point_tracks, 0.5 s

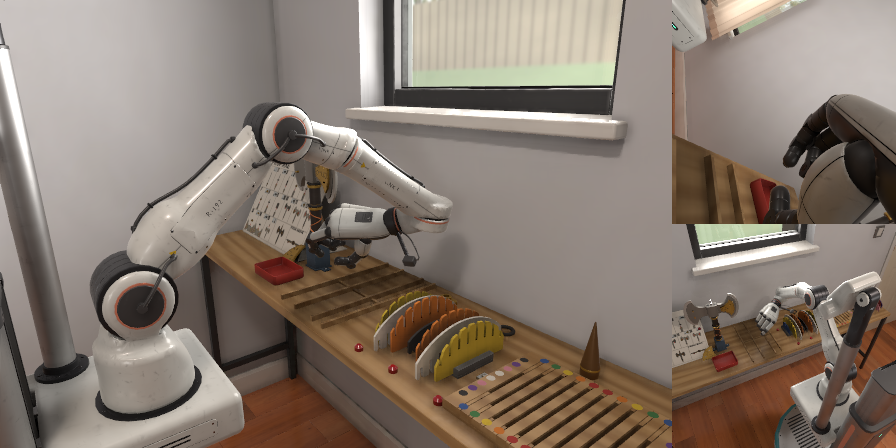R -21 88 1219, -42 59 69, -89 -40 -21, 14, tips 24 42 155, 24 91 157, 9 62 106, -14 57 94, -30 56 85. Base. Camera 555, -4 -96 -29
0: (347.7, 230.4, 1.137)
1: (332.4, 260.8, 1.223)
2: (320.4, 255.6, 1.216)
3: (0.024, 0.042, 0.155)
4: (0.024, 0.091, 0.157)
5: (0.009, 0.062, 0.106)
6: (-0.014, 0.057, 0.094)
7: (-0.030, 0.056, 0.085)
base: (0.000, 0.000, 0.000)

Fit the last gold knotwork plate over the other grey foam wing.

0: (378.3, 245.3, 1.118)
1: (371.5, 283.2, 1.192)
2: (358.4, 282.3, 1.184)
3: (0.024, 0.041, 0.155)
5: (0.008, 0.062, 0.106)
6: (-0.014, 0.056, 0.093)
